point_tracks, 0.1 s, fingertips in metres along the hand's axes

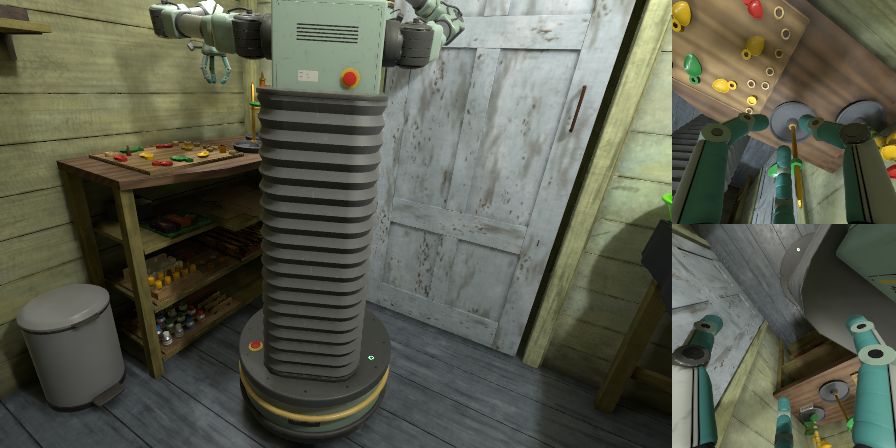R 138 -520 1114, -6 92 39, -100 -8 5, 142, tips 0 -82 147, 71 41 147, -71 41 147. L -489 -584 1403, -6 93 37, -50 -35 79, 40, tips 0 28 146, 24 -14 146, -25 -14 146. Base. Camera 1117, 6 -92 -39
0: (382.0, 19.0, 1.068)
1: (403.0, 63.3, 1.111)
2: (352.7, 60.2, 1.118)
3 thumb: (0.000, -0.082, 0.147)
4 index: (0.071, 0.041, 0.147)
5 middle: (-0.071, 0.041, 0.147)
10: (212.5, 46.0, 1.359)
11: (213.0, 78.8, 1.427)
12: (216.3, 79.1, 1.379)
13 thumb: (0.000, 0.028, 0.146)
14 index: (0.024, -0.014, 0.146)
15 middle: (-0.025, -0.014, 0.146)
base: (0.000, 0.000, 0.000)

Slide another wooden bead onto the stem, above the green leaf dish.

0: (382.2, 19.1, 1.068)
1: (403.2, 63.5, 1.111)
2: (352.9, 60.2, 1.118)
10: (204.3, 63.3, 1.376)
11: (205.1, 94.9, 1.445)
12: (208.2, 95.9, 1.397)
13 thumb: (0.000, 0.027, 0.147)
14 index: (0.025, -0.015, 0.147)
15 middle: (-0.025, -0.014, 0.147)
